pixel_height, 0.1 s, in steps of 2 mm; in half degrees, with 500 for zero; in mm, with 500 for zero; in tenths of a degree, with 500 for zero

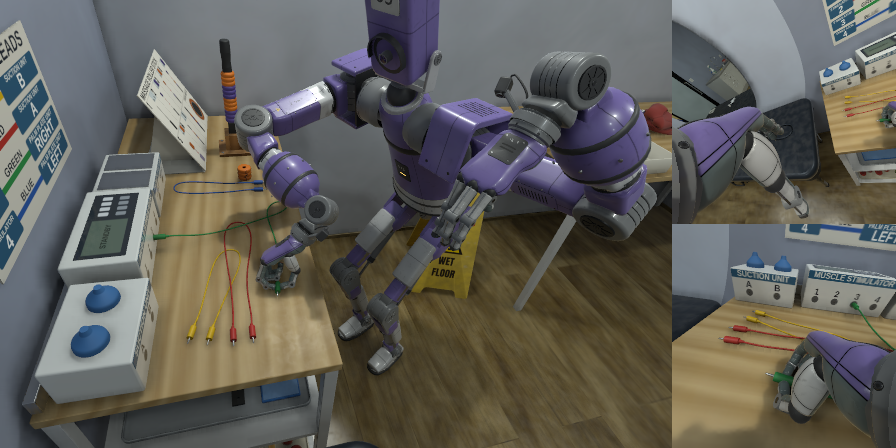R -84 737 615, 4 89 -44, -100 1 -7, 1, tips 18 35 105, 19 57 107, 6 44 70, -10 41 62. L 223 352 450, 0 100 0, 78 0 62, 96, tips 15 12 123, 21 -106 124, 4 -106 125, -13 -107 122. Base. Camera 1517, 5 64 76, 100 -8 0

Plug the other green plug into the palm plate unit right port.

R270275404498511497499t502513493i503487493m500500498r500500498 L465217582 B500500500
